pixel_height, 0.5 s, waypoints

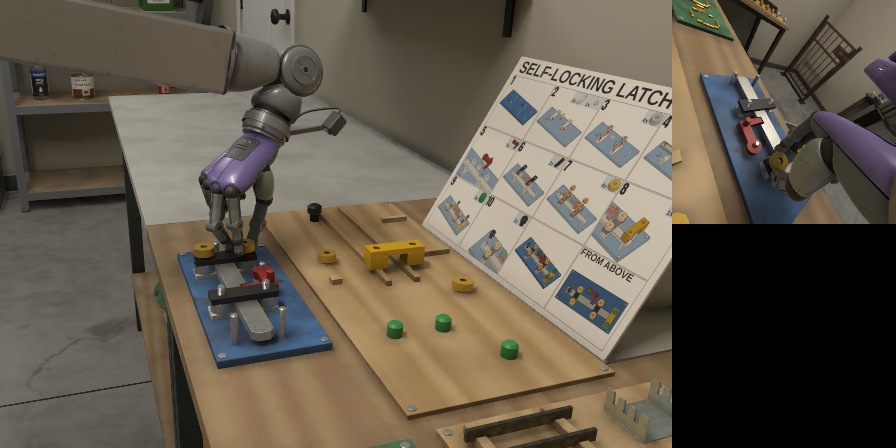R -110 331 811, 1 100 0, -61 0 -80, 19, tips 13 30 121, 24 64 123, 6 64 122, -8 29 64, -17 31 56. Base. Camera 376, 1 35 94, 100 -3 0

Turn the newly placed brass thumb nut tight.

R243240046500511501506t501496500i500503499m500504500r500500501l501500501 B500500500
